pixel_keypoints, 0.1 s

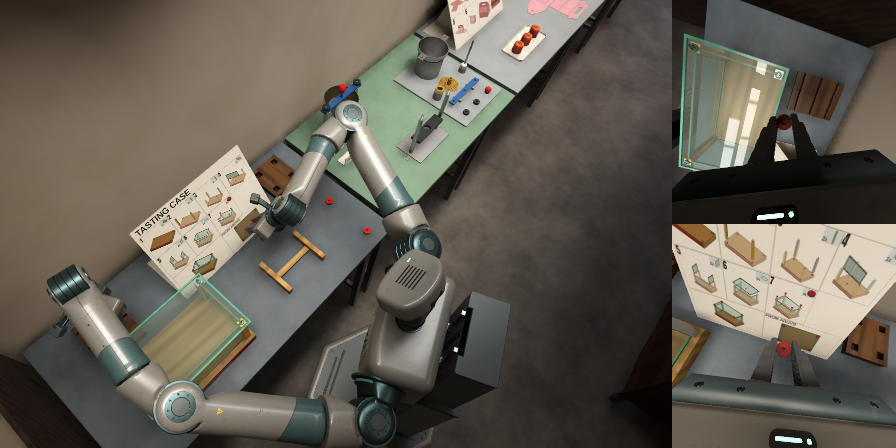R -263 4 1454, -54 16 83, 47 -76 45, 26. L -568 253 1188, -6 48 87, -96 -26 8, 26. Base. Camera 1437, 6 -48 -87

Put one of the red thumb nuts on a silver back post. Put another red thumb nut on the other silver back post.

R419504469400522470403513463 L252655484267675483275674488 B500500500
